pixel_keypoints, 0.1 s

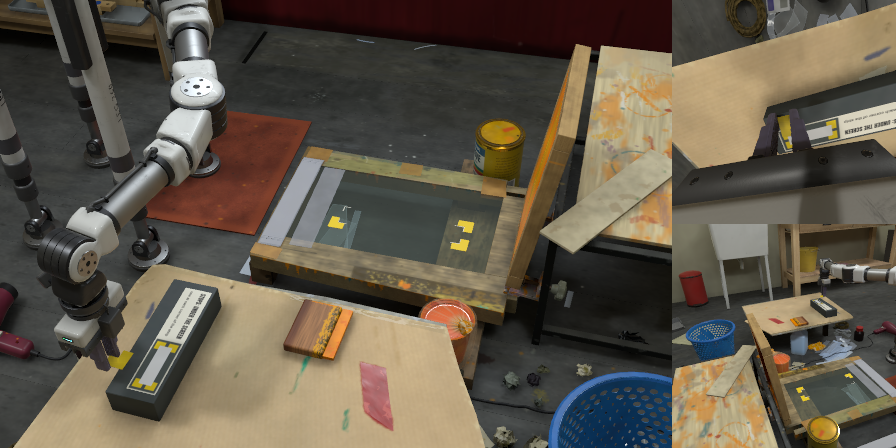R -358 207 1303, 5 73 68, 36 -65 67, 17. Base. Camera 1359, -5 -73 -68

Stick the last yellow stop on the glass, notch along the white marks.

R276580522289663525297651515 B500500500
